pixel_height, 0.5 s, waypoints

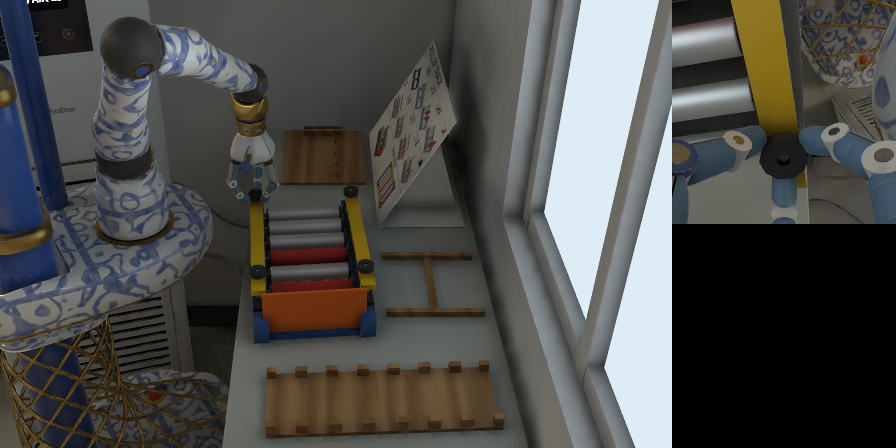R -163 954 1490, 0 100 0, -83 0 56, 26, tips 0 -22 146, 18 10 146, -18 11 147. Base. Camera 1071, 0 57 82, 100 0 0

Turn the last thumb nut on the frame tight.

R254192116501628501485t500509497i488494495m510494495
